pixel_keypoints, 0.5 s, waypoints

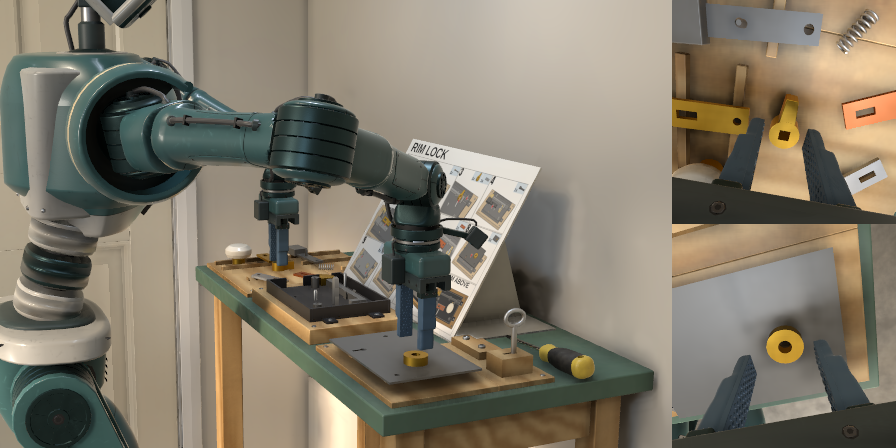R 108 150 1391, 0 98 21, 39 19 -90, 50. L -112 64 1982, -1 98 19, 37 18 -91, 34. Base. Camera 477, 0 -98 -20

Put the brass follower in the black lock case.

R579534500 L442466501446561501438552501 B500500500
